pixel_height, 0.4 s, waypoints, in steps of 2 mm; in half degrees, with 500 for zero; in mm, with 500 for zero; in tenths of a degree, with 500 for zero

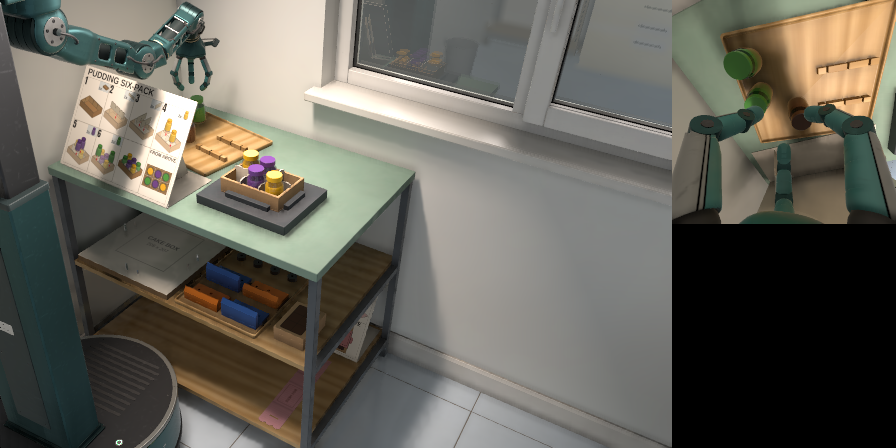R -405 816 1954, -2 100 -3, 21 -2 -98, 56, tips 0 -36 152, 31 18 153, -31 18 153. Base. Camera 1795, 4 56 83, 100 -6 0

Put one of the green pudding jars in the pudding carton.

R179089471503494498500t500500500i500500500m500500500 B500500500
